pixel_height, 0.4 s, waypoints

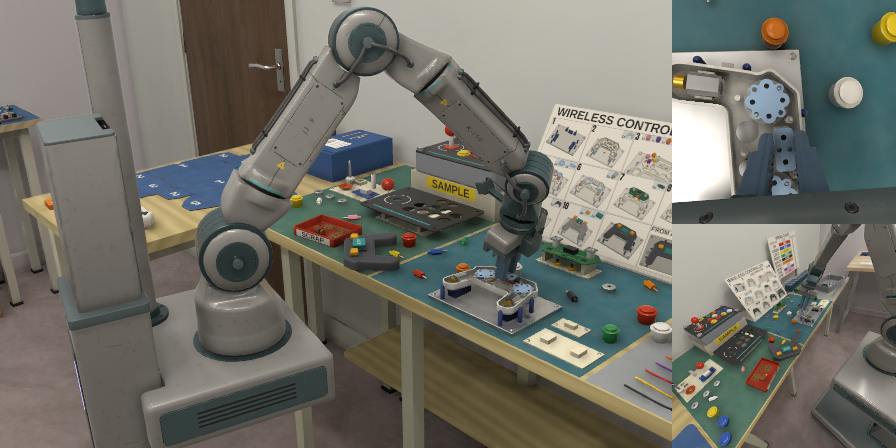R 283 593 1217, -6 92 38, 77 -21 61, 16. Base. Camera 649, -2 37 93, 100 5 0

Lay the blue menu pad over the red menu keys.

R505271052500500500505 B500500500
